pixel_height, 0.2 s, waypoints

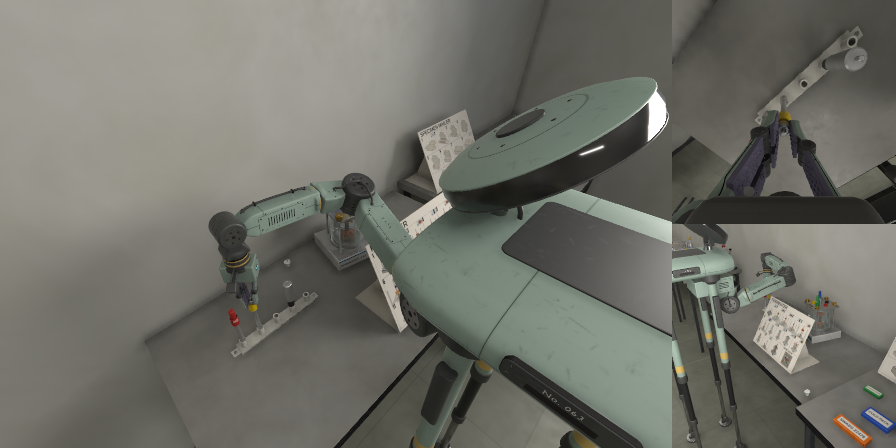R -270 688 561, 0 100 0, 100 0 0, 13. Base. Camera 862, -3 61 79, 100 4 0

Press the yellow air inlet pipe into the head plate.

R249297174500500500487 B500500500
